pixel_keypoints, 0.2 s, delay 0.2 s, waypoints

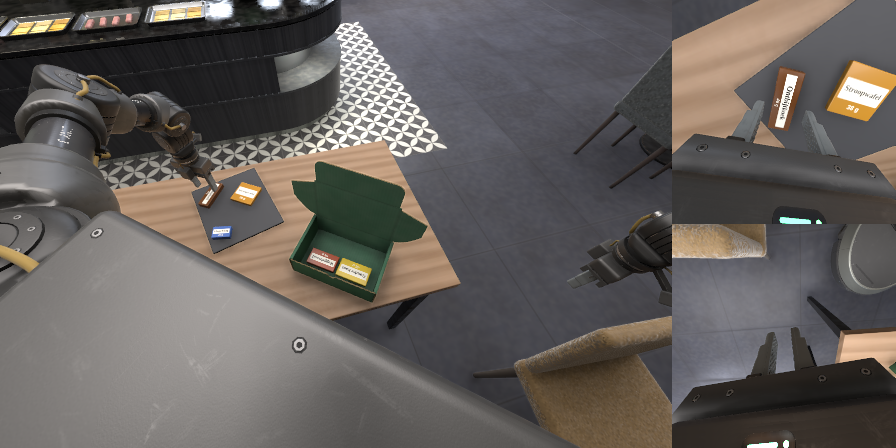R 563 129 601, 0 53 85, -92 33 -21, 20. L -443 -131 887, 0 53 85, 96 24 -15, 54. Base. Head 26 58. Camera 749, 0 -53 -85

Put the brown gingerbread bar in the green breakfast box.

R790550500747577500735587500 L356410521381451519362443519 B500500500 E498500
